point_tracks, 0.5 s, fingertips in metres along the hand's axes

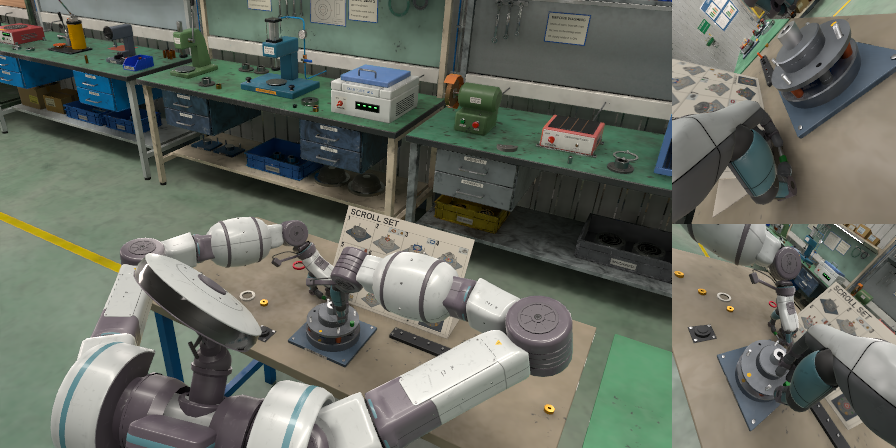R 14 241 1518, 0 87 49, -2 -49 87, 17, tips 22 39 153, 33 76 155, 9 77 155. L -25 243 1796, 9 78 62, -87 -25 43, 17, tips 24 -32 133, 26 -84 135, 9 -54 86. Base. Camera 1104, 0 -87 -50
0: (340.3, 275.6, 1.459)
1: (340.2, 316.4, 1.502)
2: (339.8, 307.8, 1.534)
3 thumb: (0.022, 0.039, 0.153)
4 index: (0.033, 0.076, 0.155)
5 middle: (0.009, 0.077, 0.155)
10: (323.3, 271.6, 1.721)
11: (322.2, 297.0, 1.804)
12: (332.1, 300.6, 1.788)
13 thumb: (0.024, -0.032, 0.133)
14 index: (0.026, -0.084, 0.135)
15 middle: (0.009, -0.054, 0.086)
base: (0.000, 0.000, 0.000)

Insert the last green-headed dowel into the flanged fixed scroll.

3 thumb: (0.021, 0.038, 0.154)
10: (315.3, 271.1, 1.725)
11: (314.7, 296.6, 1.807)
12: (324.0, 299.9, 1.792)
13 thumb: (0.024, -0.033, 0.132)
14 index: (0.026, -0.082, 0.135)
